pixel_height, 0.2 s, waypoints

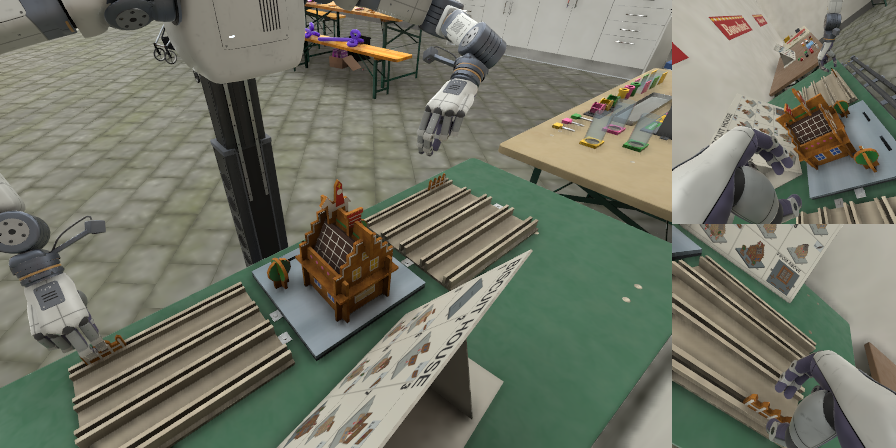R -466 553 370, 0 100 0, 59 0 -80, 31, tips 15 24 124, 23 70 125, 7 70 125, -10 40 66, -22 39 59. L 190 345 681, -14 97 -18, 60 23 76, 31, tips 15 -24 124, 24 -70 125, 7 -70 125, -10 -40 66, -21 -39 60. Base. Camera 618, -2 63 78, 100 4 0

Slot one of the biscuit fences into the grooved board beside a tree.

R095339062500500500501t500500500i500500500m500500500r500500500l500500500 L430145274500500500501t500500500i500499500r500500499l499500500 B500500500
